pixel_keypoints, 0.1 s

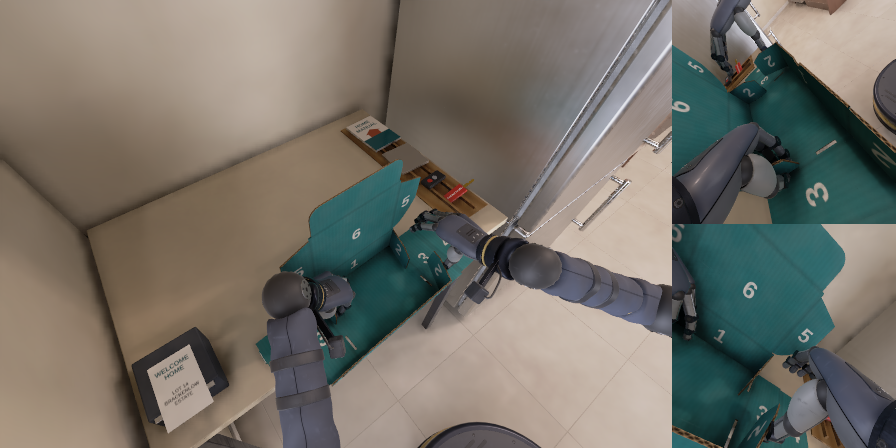R 205 48 712, -22 30 93, -56 -82 13, 87, tips 14 -5 124, 21 97 125, 4 97 125, -12 98 122, -28 98 106. L -8 191 685, -12 62 78, -76 45 -47, 0, tips 6 -36 123, 21 -49 121, 3 -49 118, -16 -113 120, -28 -104 103. Base. Camera 1474, -2 -61 -79

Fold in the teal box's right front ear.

R610524467594575473566516472t501502500i500500500m500500500r500501500l500500500 L502599524491644516499636516t502482494i499505498m501504498r503503501l500499499
